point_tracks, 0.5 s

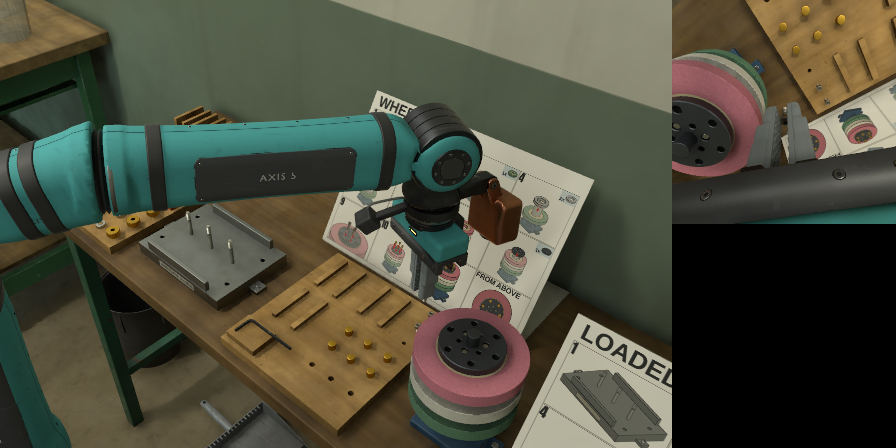R 119 85 910, 0 78 63, -46 -56 69, 9. Base. Camera 1644, 0 -78 -62
0: (428.9, 216.2, 0.835)
1: (427.4, 290.9, 0.900)
2: (415.9, 278.0, 0.920)
base: (0.000, 0.000, 0.000)

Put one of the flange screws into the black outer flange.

0: (469.8, 244.9, 0.748)
1: (462.6, 323.6, 0.816)
2: (453.3, 312.8, 0.830)
